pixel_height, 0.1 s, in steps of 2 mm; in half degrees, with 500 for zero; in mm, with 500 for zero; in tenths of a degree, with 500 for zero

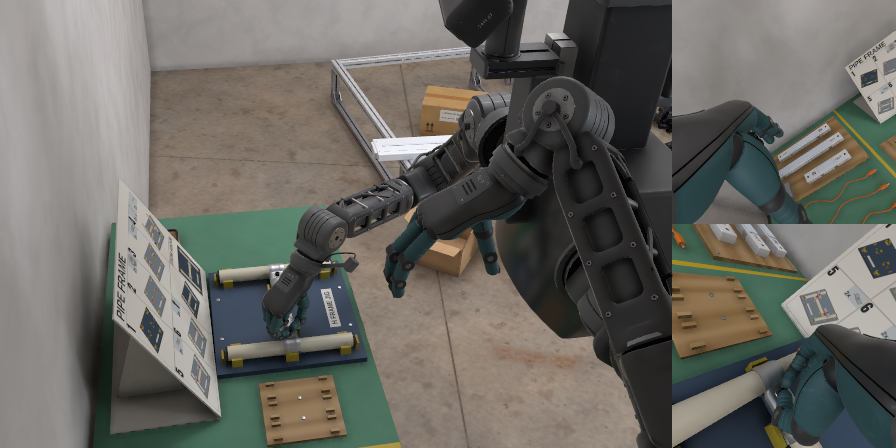R -69 1052 1113, 1 100 1, -73 1 -69, 0, tips 17 36 105, 19 55 108, 6 43 72, -10 40 64. L 136 552 695, 0 100 0, 99 0 17, 96, tips 15 12 123, 21 -106 124, 4 -106 125, -13 -107 122. Base. Camera 1848, 1 58 82, 100 -2 0

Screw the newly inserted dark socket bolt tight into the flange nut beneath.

R288334397500562500500t501504498i501494497m500500497r500500497 L443269648 B500500500
